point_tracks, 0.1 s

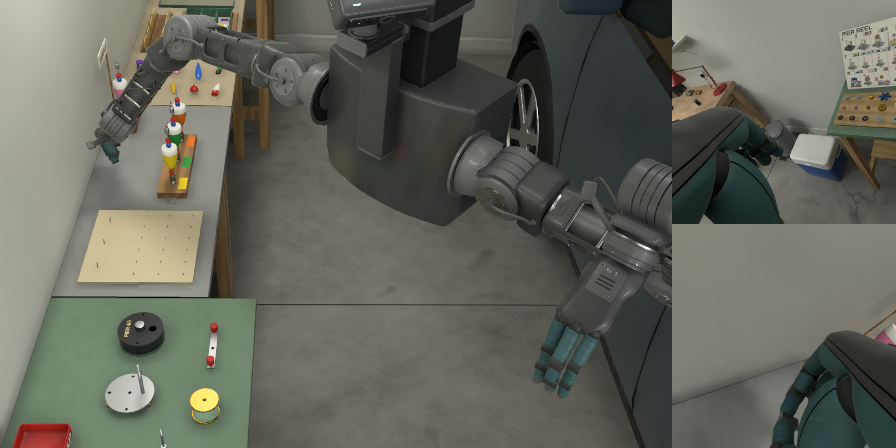R -619 -181 2217, -1 67 74, -56 -62 55, 0, tips 18 35 106, 19 55 108, 7 45 63, -10 43 56. L 290 158 1009, -4 76 65, 66 -47 59, 96, tips 15 12 123, 21 -106 124, 4 -106 125, -13 -107 122. Base. Camera 1389, 4 -76 -65
0: (101.4, 124.0, 2.128)
1: (111.7, 159.3, 2.211)
2: (108.8, 155.1, 2.222)
3: (0.018, 0.035, 0.106)
4: (0.019, 0.055, 0.108)
5: (0.007, 0.045, 0.063)
6: (-0.010, 0.043, 0.056)
10: (589.7, 280.9, 0.931)
11: (588.5, 323.9, 1.043)
12: (543.2, 376.0, 0.975)
13: (0.015, 0.012, 0.123)
14: (0.021, -0.106, 0.124)
15: (0.004, -0.106, 0.125)
16: (-0.013, -0.107, 0.122)
base: (0.000, 0.000, 0.000)

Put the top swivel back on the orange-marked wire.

0: (100.8, 113.1, 2.105)
1: (113.7, 145.0, 2.199)
2: (109.9, 140.8, 2.208)
3: (0.019, 0.047, 0.100)
4: (0.022, 0.042, 0.100)
5: (0.007, 0.045, 0.064)
10: (589.7, 280.7, 0.931)
11: (588.5, 323.7, 1.043)
12: (543.1, 375.9, 0.975)
